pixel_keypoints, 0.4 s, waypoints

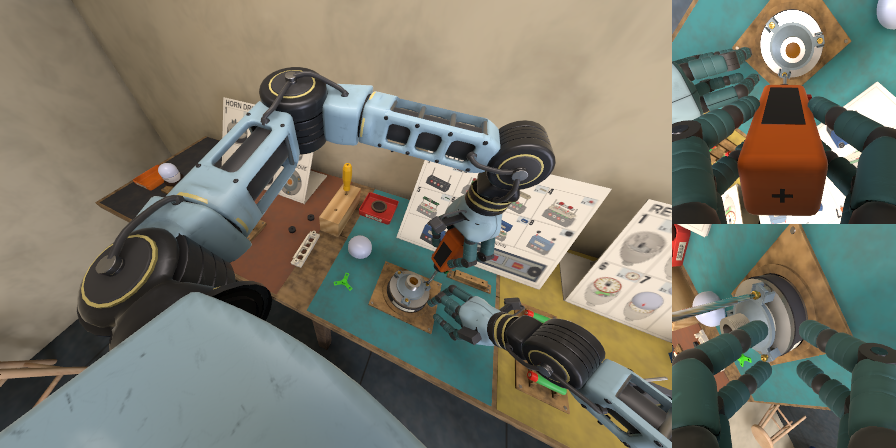R 246 194 523, -32 6 95, 38 92 6, 22, tips 19 -19 131, 19 19 130, -19 18 130, -19 -18 130. L 239 52 460, 2 64 77, -32 -73 61, 34, tips 19 25 130, 19 -26 131, -19 -26 131, -19 25 130. Base. Head 41 50. Camera 618, 0 -64 -77

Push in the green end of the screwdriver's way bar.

R631647620584610591592635593t500500501i500501501m500501501r500499501 L640479513607527501619550520t499473489i501544474m501545474r501457476 B500500500 E499500
